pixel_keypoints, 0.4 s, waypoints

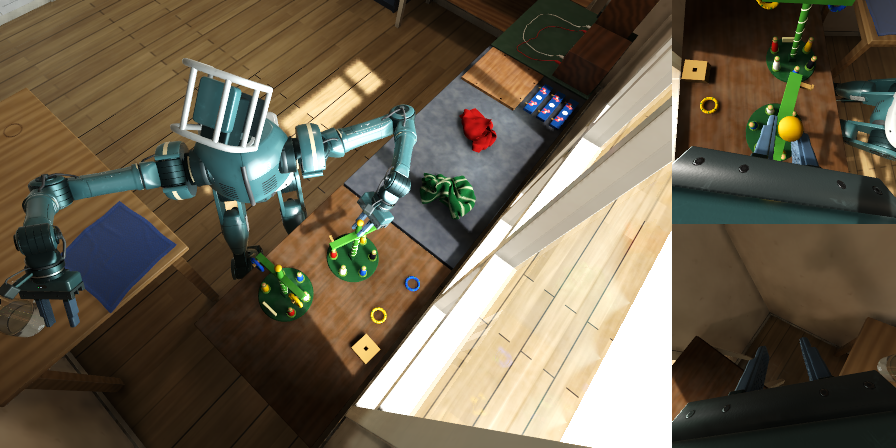R -637 224 855, -3 92 38, -100 -2 -3, 44. L 72 17 1179, -50 63 60, -53 -77 36, 20. Base. Camera 1322, 4 -43 -90

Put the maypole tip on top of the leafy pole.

R214575500240642499212642499 L542473509519505505523513511
